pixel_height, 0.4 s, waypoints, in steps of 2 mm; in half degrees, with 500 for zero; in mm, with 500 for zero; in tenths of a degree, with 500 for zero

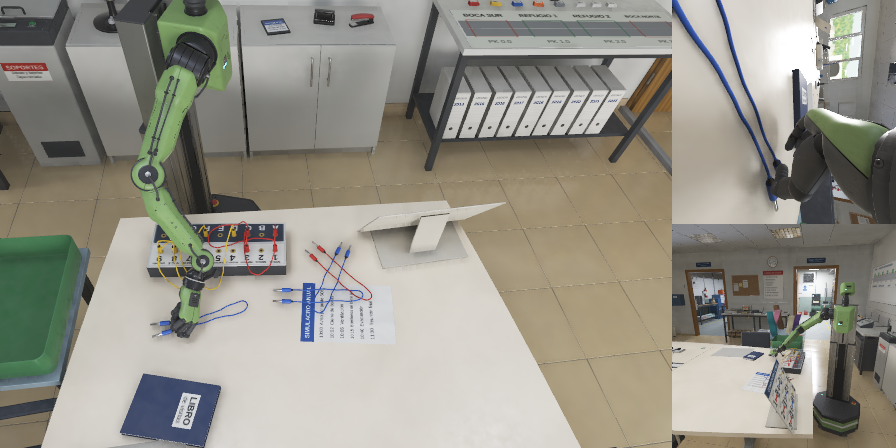R -374 1338 662, -65 70 -29, 40 -1 -92, 13, tips 17 27 106, 17 67 108, 6 43 74, -10 40 66. Base. Camera 1358, 6 77 63, 100 -8 0

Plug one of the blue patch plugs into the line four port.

R169330003502500499500t499500500i500500501m500500500r500500500 B500500500
